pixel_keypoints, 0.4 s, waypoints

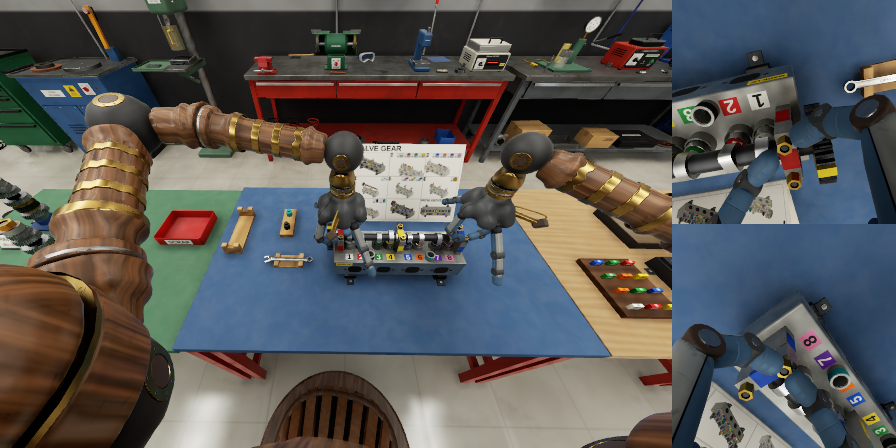R 382 45 665, 0 66 75, -99 9 -8, 9, tips 0 -15 164, 145 0 158, 0 15 164, -146 0 158. L 15 42 667, 0 66 75, -85 39 -35, 21, tips 0 20 163, 146 0 158, 0 -20 163, -146 0 158. Base. Head 10 48. Camera 691, 0 -66 -75

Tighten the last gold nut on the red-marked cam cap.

R645478500629520499622522501t500519483i492500506m500473475r507500506 L505477499497525496511514502t500501500i499500501m500500500r500500500 B500500500
